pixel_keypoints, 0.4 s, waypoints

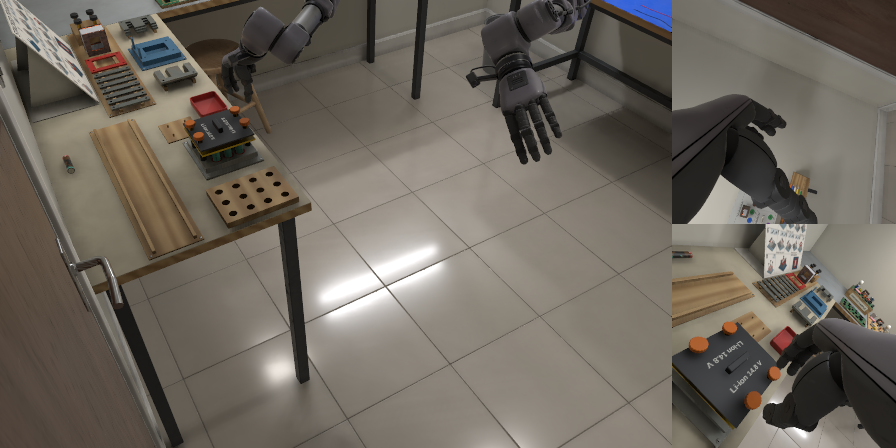R -237 -326 1514, 3 73 68, -68 -49 55, 45, tips 15 17 125, 23 77 126, 5 77 126, -11 40 66, -27 38 59. L 348 -135 1093, 41 90 17, 33 -32 89, 96, tips 15 12 123, 26 -105 124, 5 -106 125, -16 -106 122, -40 -102 103. Base. Camera 1778, -2 -73 -69

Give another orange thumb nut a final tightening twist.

R396225491412299494395287489t499500500i500500500m500500500r500500500l500500500 L668292500 B500500500
